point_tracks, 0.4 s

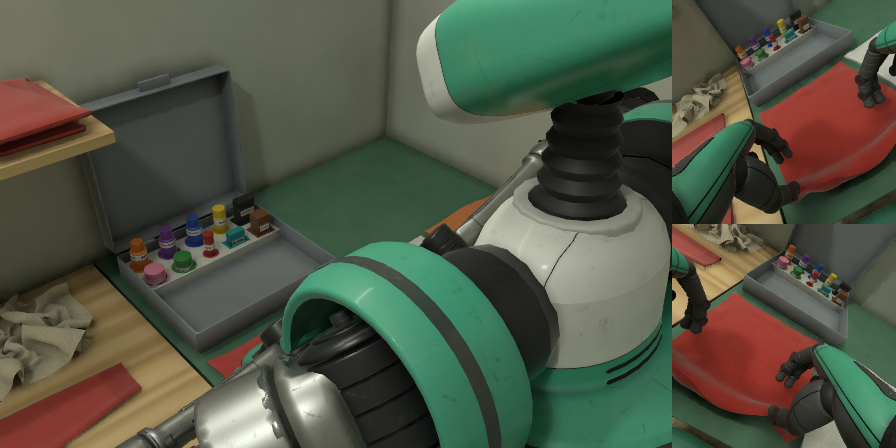R 54 183 1034, -8 91 41, -68 -35 64, 31, tips 15 24 125, 24 70 125, 6 70 125, -10 40 66, -21 39 59. L -66 244 945, 18 78 60, 63 37 -68, 30, tips 15 -24 124, 24 -69 125, 6 -70 125, -10 -40 66, -22 -39 59. Base. Camera 789, 0 -83 -56
0: (378.0, 273.6, 0.985)
1: (382.0, 349.6, 1.018)
2: (358.5, 334.5, 1.051)
3: (0.015, 0.024, 0.125)
4: (0.024, 0.070, 0.125)
5: (0.006, 0.070, 0.125)
6: (-0.010, 0.040, 0.066)
7: (-0.021, 0.039, 0.059)
10: (267.6, 338.6, 0.873)
11: (299.1, 406.1, 0.928)
12: (278.1, 386.5, 0.962)
13: (0.015, -0.024, 0.124)
14: (0.024, -0.069, 0.125)
15: (0.006, -0.070, 0.125)
16: (-0.010, -0.040, 0.066)
17: (-0.022, -0.039, 0.059)
base: (0.000, 0.000, 0.000)

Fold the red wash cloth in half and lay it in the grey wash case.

0: (373.6, 264.9, 1.008)
1: (378.2, 335.4, 1.053)
2: (355.5, 319.4, 1.084)
7: (-0.021, 0.040, 0.059)
10: (261.0, 328.1, 0.893)
11: (283.1, 396.6, 0.950)
12: (262.7, 376.1, 0.982)
14: (0.024, -0.070, 0.125)
15: (0.006, -0.071, 0.125)
17: (-0.021, -0.039, 0.059)
